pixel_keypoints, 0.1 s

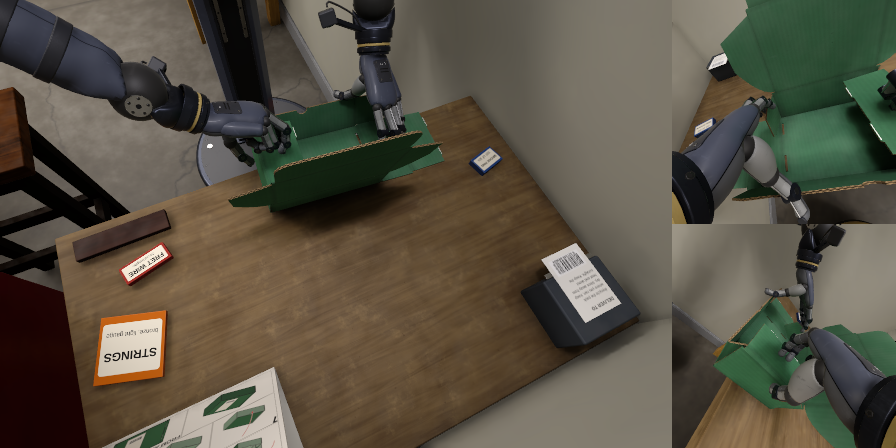R -129 -130 638, 23 52 82, 90 -44 2, 45, tips 15 16 124, 24 77 125, 6 77 125, -10 40 66, -21 39 60. L 42 -193 707, -33 54 77, -52 -79 33, 96, tips 15 37 105, 22 -129 107, 4 -131 108, -13 -130 105, -31 -125 84. Base. Camera 631, 5 -39 -92

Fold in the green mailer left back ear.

R395313514412404514446379508t500500500i501504501m500501500r500501499l500500500 L546279501t499499501i498499500m501501501r500499500l500500500 B500500500
